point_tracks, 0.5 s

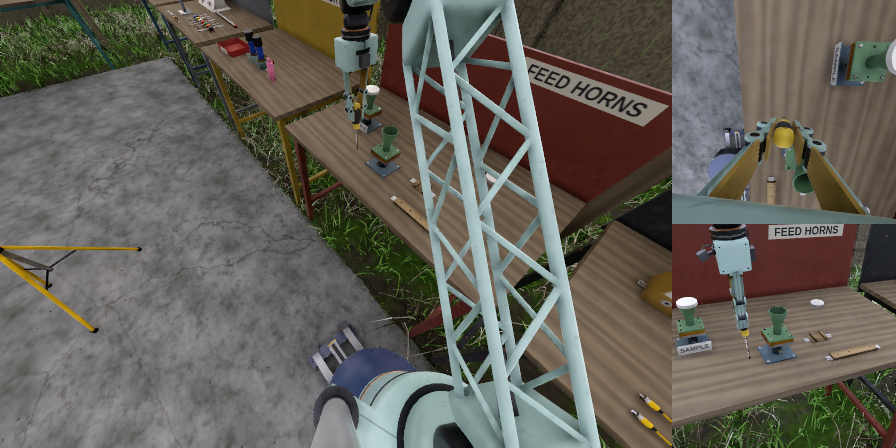R 79 -445 895, 7 60 80, 86 -45 26, 31. Camera 710, 0 -55 -84
0: (354.9, 78.1, 0.799)
1: (349.6, 113.6, 0.888)
2: (360.1, 109.6, 0.901)

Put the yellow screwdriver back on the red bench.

0: (342.7, 86.5, 0.832)
1: (342.6, 119.3, 0.922)
2: (346.2, 117.3, 0.929)
